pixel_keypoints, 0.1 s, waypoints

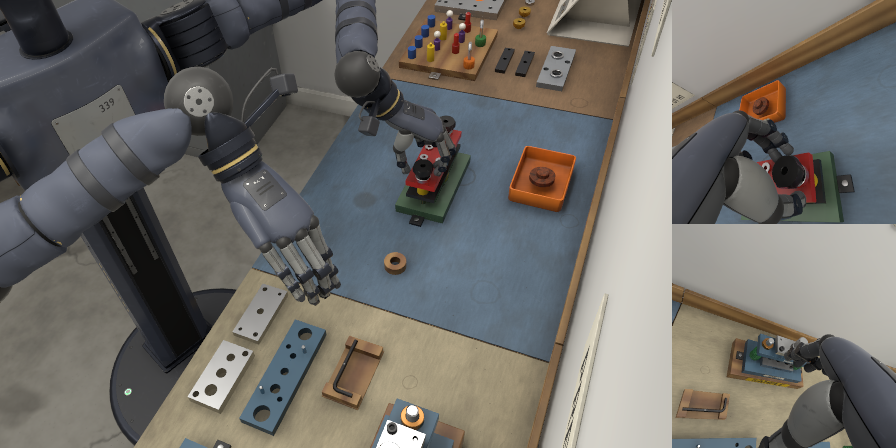R -47 40 780, 10 66 74, 68 50 -54, 96, tips 15 -12 123, 21 106 124, 4 106 125, -13 107 122, -28 104 102. L 156 -104 1148, 9 67 74, -99 3 10, 40, tips 15 -19 125, 24 -74 125, 6 -74 125, -10 -41 66, -22 -40 59. Camera 915, -10 -66 -74

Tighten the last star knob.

R446447500433513500494587500 L585335499574423489596402511t500499500i500500500m500501500r500501500l500500500
